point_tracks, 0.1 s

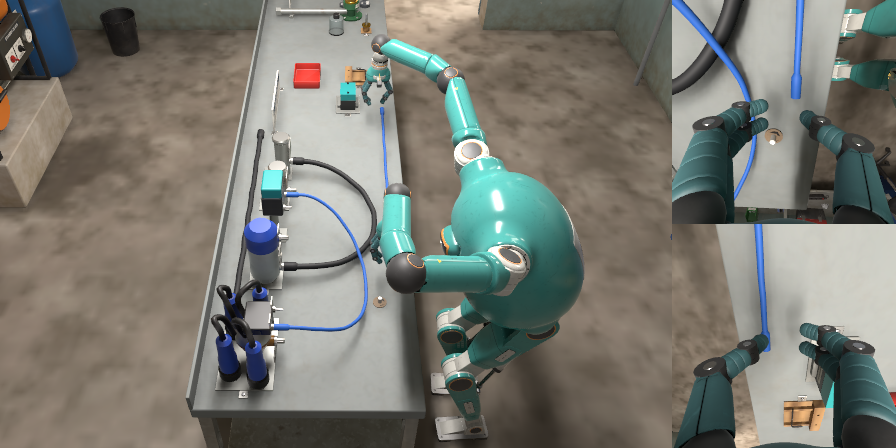R 152 -473 2419, -4 71 71, -100 1 -7, 34, tips 0 -26 146, 12 25 147, -12 25 147. L 154 97 1844, -4 73 69, 100 7 -2, 35, tips 0 26 146, 12 -25 147, -12 -25 146. Base. Camera 2357, 0 -71 -70
0: (377.5, 71.6, 2.334)
1: (381.8, 99.1, 2.421)
2: (367.7, 99.1, 2.417)
3: (0.000, -0.026, 0.146)
4: (0.012, 0.025, 0.147)
5: (-0.012, 0.025, 0.147)
10: (392.0, 226.4, 1.762)
11: (397.2, 256.9, 1.844)
12: (378.5, 255.5, 1.845)
13: (0.000, 0.026, 0.146)
14: (0.012, -0.025, 0.147)
15: (-0.012, -0.025, 0.146)
base: (0.000, 0.000, 0.000)

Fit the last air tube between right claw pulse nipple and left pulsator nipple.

0: (380.0, 70.6, 2.362)
1: (384.1, 97.8, 2.448)
2: (370.2, 97.4, 2.446)
10: (395.9, 225.6, 1.783)
11: (401.0, 255.5, 1.865)
12: (382.4, 254.9, 1.864)
14: (0.012, -0.026, 0.147)
